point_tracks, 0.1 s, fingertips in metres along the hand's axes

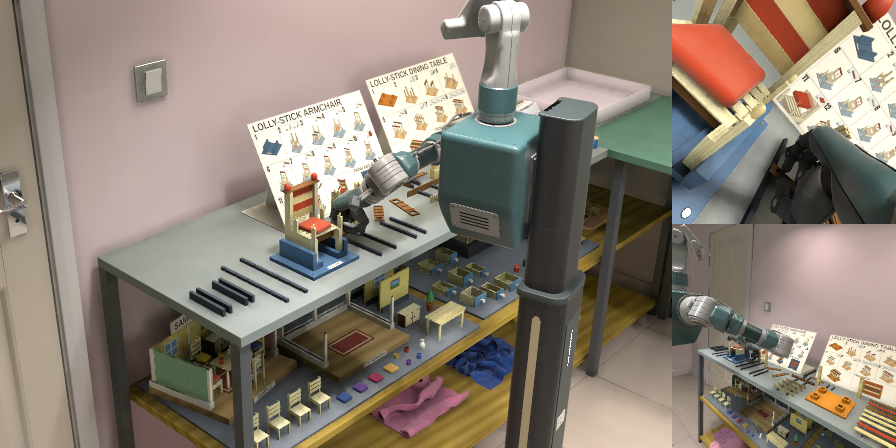R 32 22 2315, 4 82 58, -79 -32 51, 1, tips 18 35 105, 19 58 108, 6 44 65, -10 41 59, -21 41 53. Base. Camera 1037, 1 -90 -43
0: (346.5, 190.3, 2.246)
1: (351.9, 233.7, 2.310)
2: (344.7, 230.8, 2.321)
3 thumb: (0.018, 0.035, 0.105)
4 index: (0.019, 0.058, 0.108)
5 middle: (0.006, 0.044, 0.065)
6 ring: (-0.010, 0.041, 0.059)
7 little: (-0.021, 0.041, 0.053)
base: (0.000, 0.000, 0.000)

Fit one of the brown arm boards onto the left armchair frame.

0: (348.7, 179.5, 2.224)
1: (353.6, 223.4, 2.288)
2: (346.4, 220.8, 2.298)
3 thumb: (0.017, 0.036, 0.104)
4 index: (0.019, 0.054, 0.106)
5 middle: (0.006, 0.045, 0.064)
6 ring: (-0.011, 0.042, 0.058)
7 little: (-0.021, 0.041, 0.052)
